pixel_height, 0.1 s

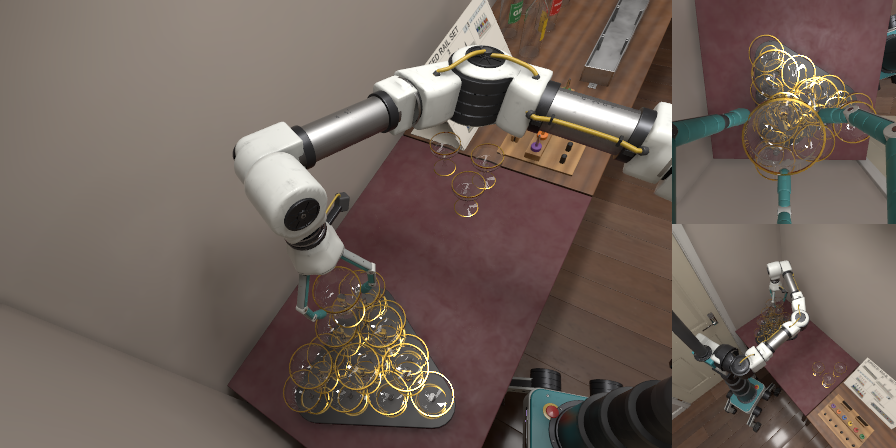R -138 674 289, 0 100 0, 46 0 -89, 82, tips 0 -47 199, 41 24 199, -41 24 199. Base. Camera 1069, -17 83 53, 98 20 0

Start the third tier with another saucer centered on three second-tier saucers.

R322316396500500501485t500515498i479487496m522488496 B500500500
